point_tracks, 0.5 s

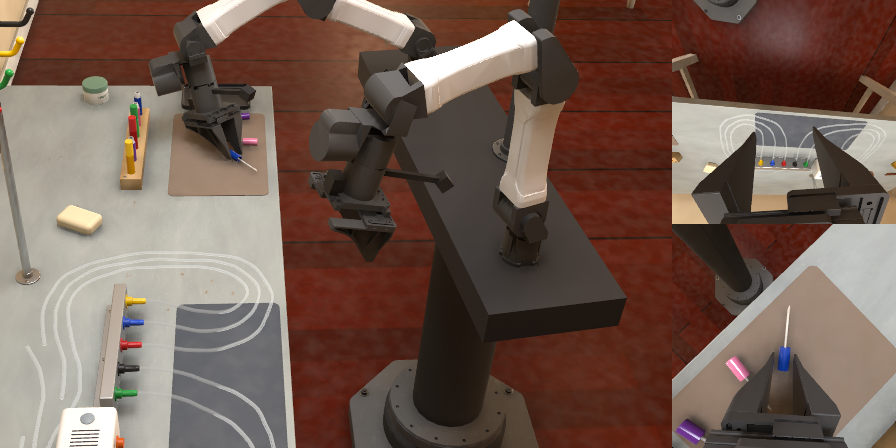R -207 -147 2010, 21 90 38, -71 41 -58, 26. L 41 24 1526, -32 79 52, 30 61 -74, 75. Camera 1163, 5 -78 -62
0: (217.5, 94.3, 1.965)
1: (241.3, 146.5, 2.023)
2: (224.1, 154.8, 1.997)
10: (389.0, 174.9, 1.463)
11: (372.1, 258.2, 1.491)
12: (352.3, 220.0, 1.561)

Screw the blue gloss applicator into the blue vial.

0: (216.2, 88.0, 1.956)
1: (237.0, 142.1, 2.010)
2: (224.8, 147.8, 1.991)
10: (389.0, 174.9, 1.463)
11: (372.1, 258.3, 1.491)
12: (352.3, 220.0, 1.561)
